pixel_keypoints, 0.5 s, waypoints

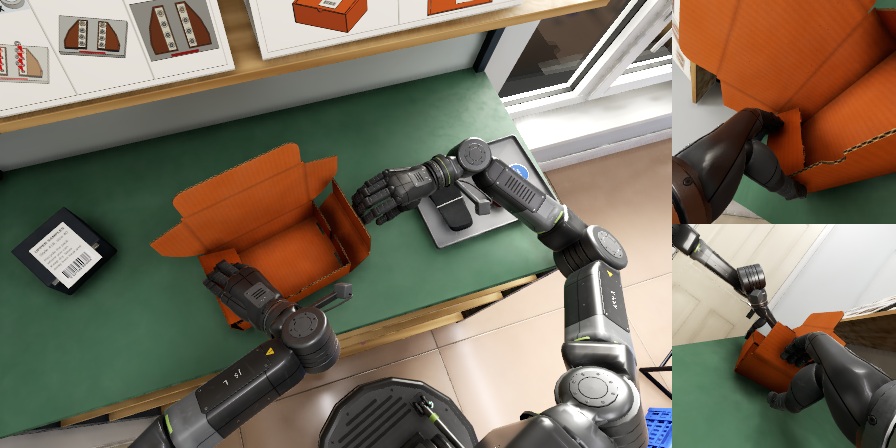R 72 -9 794, -68 56 48, -58 -2 -81, 57, tips 15 11 124, 21 83 126, 4 83 125, -12 84 122, -27 86 109. L -170 130 740, -44 30 85, 58 81 1, 96, tips 15 11 123, 21 -103 125, 5 -103 125, -12 -104 122, -28 -103 103. Base. Camera 1652, 3 -39 -92

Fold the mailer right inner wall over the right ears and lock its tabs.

R547459456519512475491517474t501499500i500500500m500500500r500500500l500500500 L422589519423643513390577520t504495501i500500501m499527501r500500500l500500500 B500500500
